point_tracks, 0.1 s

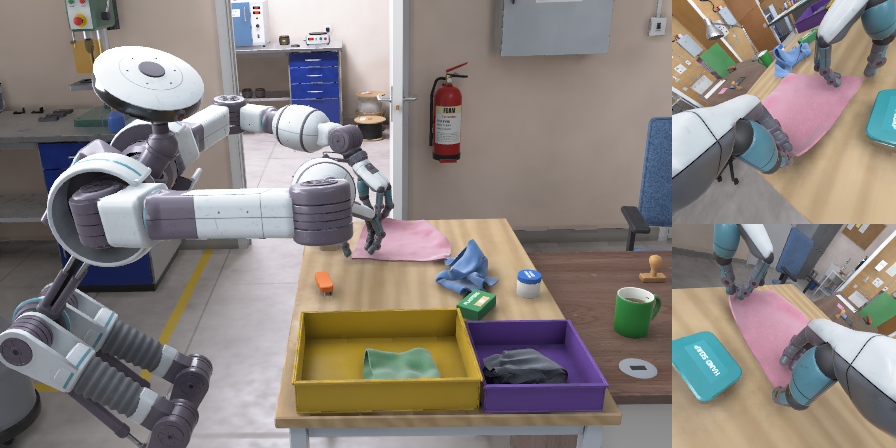R 61 66 1802, 6 92 38, 94 -18 30, 42, tips 21 27 153, 30 89 155, 6 89 154. L 119 -25 1993, 6 94 35, -77 -18 61, 0, tips 21 -45 154, 30 -65 155, 6 -64 154. Base. Camera 757, -3 -93 -37
0: (355.3, 206.2, 1.757)
1: (346.9, 249.2, 1.793)
2: (367.7, 244.8, 1.812)
3: (0.021, 0.027, 0.153)
4: (0.030, 0.089, 0.155)
5: (0.006, 0.089, 0.154)
10: (372.5, 176.9, 1.951)
11: (371.4, 214.4, 1.999)
12: (376.8, 215.5, 1.987)
13: (0.021, -0.045, 0.154)
14: (0.030, -0.065, 0.155)
15: (0.006, -0.064, 0.154)
base: (0.000, 0.000, 0.000)

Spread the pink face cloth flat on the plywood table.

0: (355.3, 207.4, 1.758)
1: (346.9, 250.4, 1.795)
2: (367.7, 246.0, 1.813)
4: (0.030, 0.089, 0.154)
10: (372.5, 176.9, 1.951)
11: (371.4, 214.4, 1.999)
12: (376.7, 215.5, 1.987)
13: (0.025, -0.077, 0.141)
14: (0.029, -0.045, 0.146)
15: (0.006, -0.056, 0.150)
